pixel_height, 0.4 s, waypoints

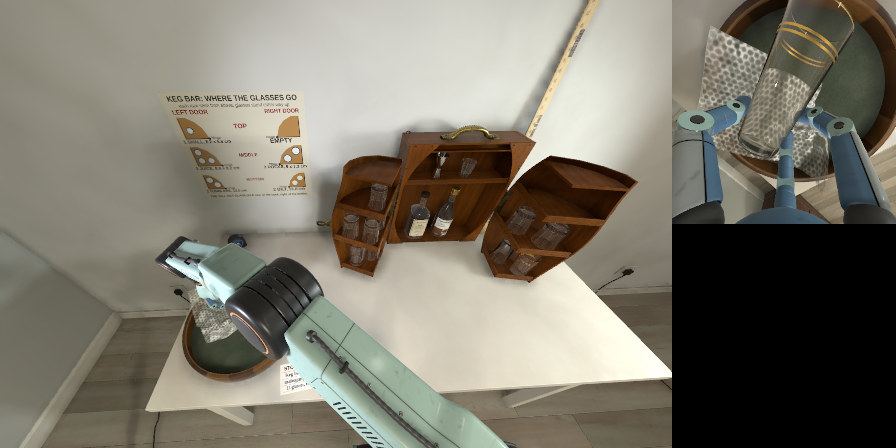R -334 659 372, 9 98 16, 41 11 -91, 46, tips 0 -48 147, 18 14 149, -17 14 149. Base. Head -3 43. Camera 784, 0 68 73, 100 0 0

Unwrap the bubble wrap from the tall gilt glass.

R227292155504528544485t500523496i491486495m509486494 B500500500
